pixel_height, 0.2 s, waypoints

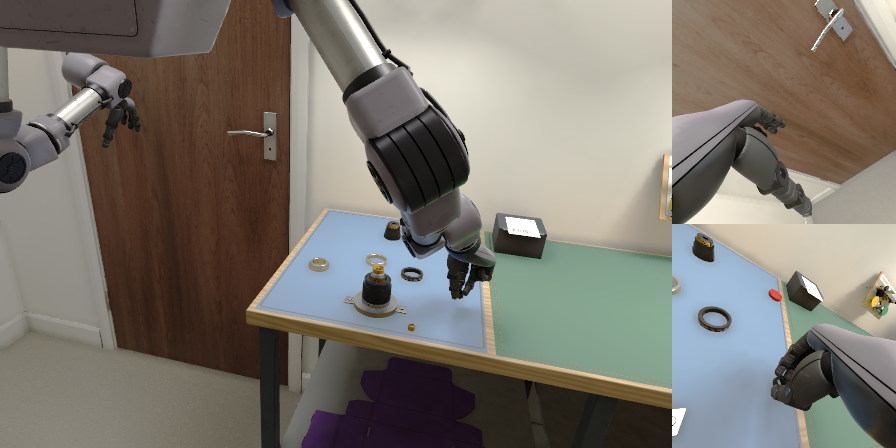R 279 493 819, 1 100 0, 66 -1 75, 12, tips 15 30 124, 21 57 125, 5 58 125, -11 41 61, -27 38 55. L -544 292 1187, -25 94 24, -23 18 -96, 96, tips 15 12 123, 26 -105 124, 5 -106 125, -16 -106 122, -40 -102 103. Base. Camera 544, 2 40 92, 100 -5 0

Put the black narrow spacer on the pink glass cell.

R437278073500491500488t501506499i500497500m500497499r500500499l500500500 L119133252500500500500 B500500500
